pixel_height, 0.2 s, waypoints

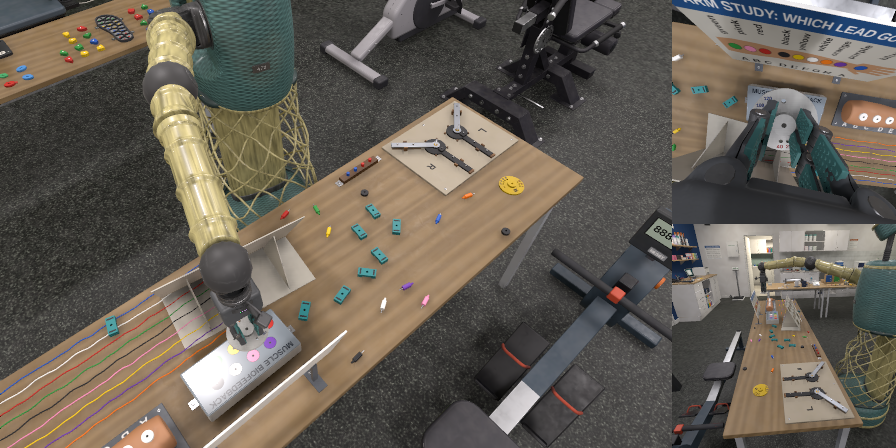R -182 894 420, 0 100 0, -83 0 -55, 27. Base. Camera 1232, 0 79 61, 100 0 0

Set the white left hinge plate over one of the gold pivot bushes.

R273312338500514500473 B500500500
